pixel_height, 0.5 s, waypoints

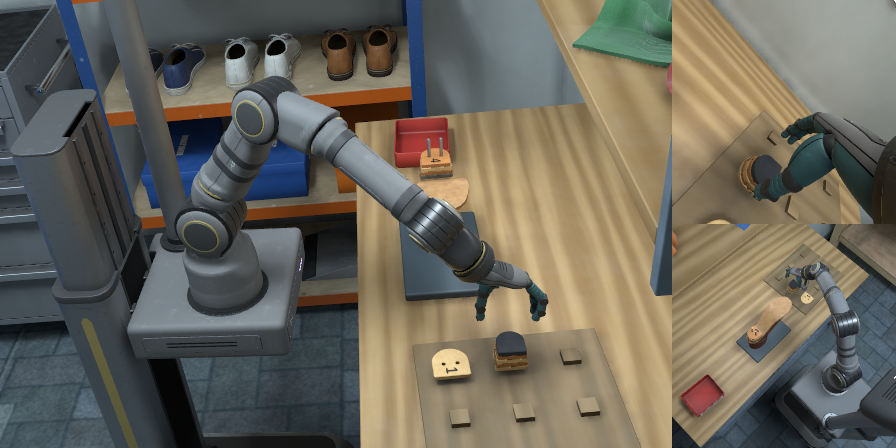R 171 894 968, 0 100 2, 100 0 -1, 70, tips 12 -2 105, 18 80 105, 3 80 105. Base. Camera 1002, -6 58 81, 99 10 0

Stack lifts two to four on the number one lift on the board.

R483200253500500500501t500500500i500500500m500500500
